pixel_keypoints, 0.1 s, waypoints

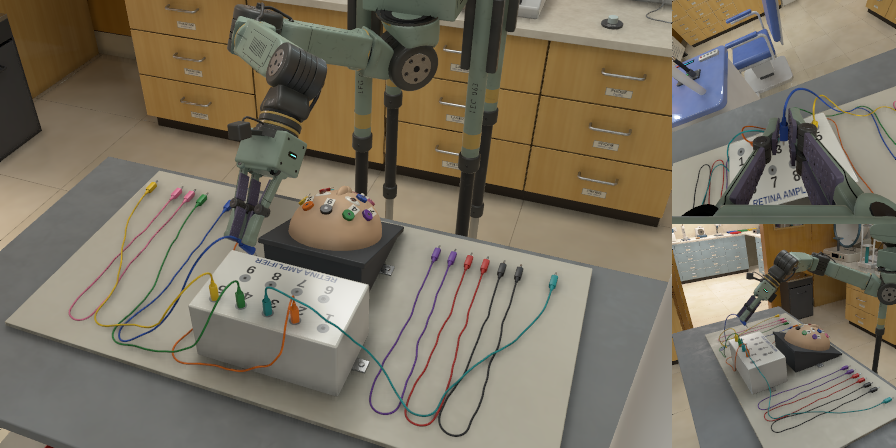R -128 12 1047, -29 95 -13, -77 -15 61, 11. Base. Camera 896, -2 -79 -62

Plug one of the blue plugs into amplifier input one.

R519451500478549475467542468 B500500500
